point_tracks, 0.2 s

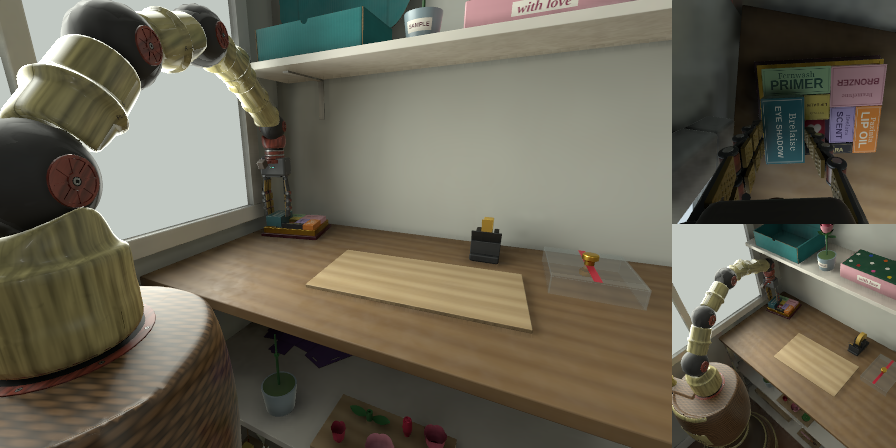R -198 -48 1109, 2 96 27, 96 6 -29, 55. Base. Camera 330, -2 -96 -27
0: (275.2, 174.4, 1.077)
1: (268.0, 208.7, 1.120)
2: (287.5, 209.7, 1.099)
base: (0.000, 0.000, 0.000)

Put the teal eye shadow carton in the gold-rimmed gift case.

0: (275.6, 176.2, 1.078)
1: (268.8, 210.4, 1.121)
2: (287.6, 211.4, 1.100)
